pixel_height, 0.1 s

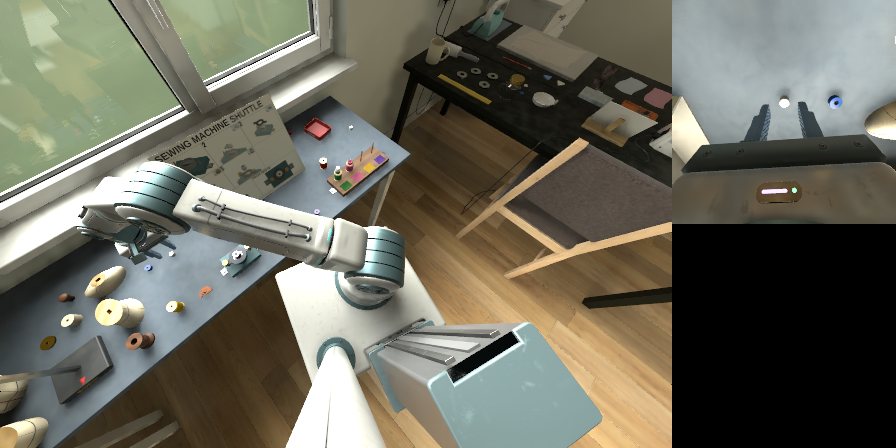R -573 717 238, -1 100 0, -74 0 -67, 38. Base. Camera 764, 0 90 43, 100 0 0

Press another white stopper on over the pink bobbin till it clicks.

R169252023500500500500 B500500500
